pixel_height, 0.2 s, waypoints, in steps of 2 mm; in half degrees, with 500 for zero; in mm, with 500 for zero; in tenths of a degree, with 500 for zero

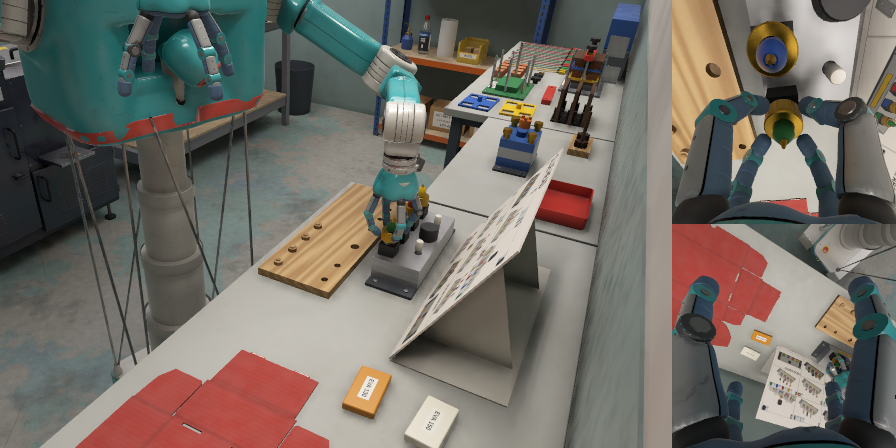R -182 193 676, 0 100 0, 68 0 73, 126, tips 0 -73 123, 72 0 123, 0 72 123, -72 0 123. L 137 530 908, 0 100 -1, 98 0 20, 39, tips 0 26 123, 26 0 124, 0 -26 123, -26 0 123. Base. Camera 1434, 3 50 87, 100 -6 0

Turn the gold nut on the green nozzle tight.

L390228452500440500491t500495500i494500500m500505500r504500500 B500500500
